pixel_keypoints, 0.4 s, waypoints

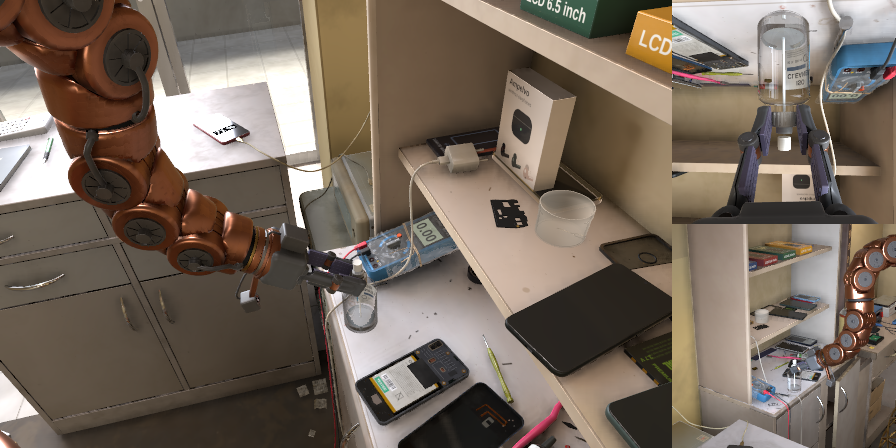R 22 78 673, 87 29 39, -18 -57 80, 25. Camera 1266, -8 -79 -61

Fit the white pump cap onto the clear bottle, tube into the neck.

R438546500518599491510558509
